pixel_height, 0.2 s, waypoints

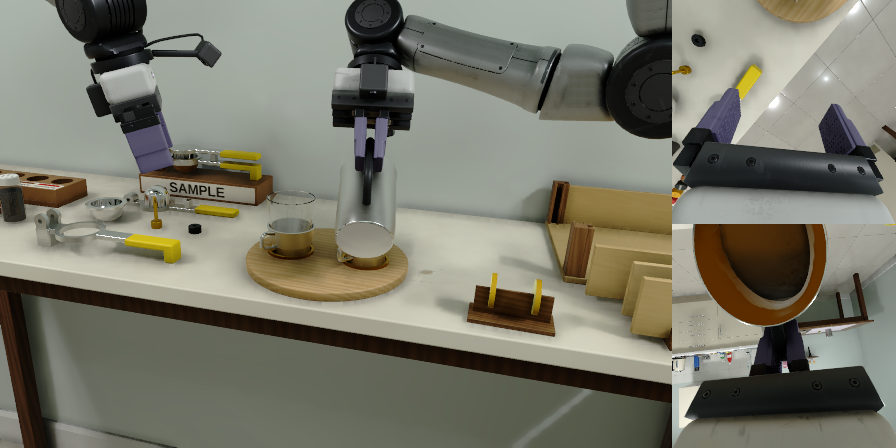R 44 142 632, -5 77 -64, 100 0 -7, 10. L -220 155 682, 25 97 7, 28 0 -96, 94. Base. Camera 331, 1 34 94, 100 -4 0

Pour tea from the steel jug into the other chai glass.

R369153190497500501490 L154149175
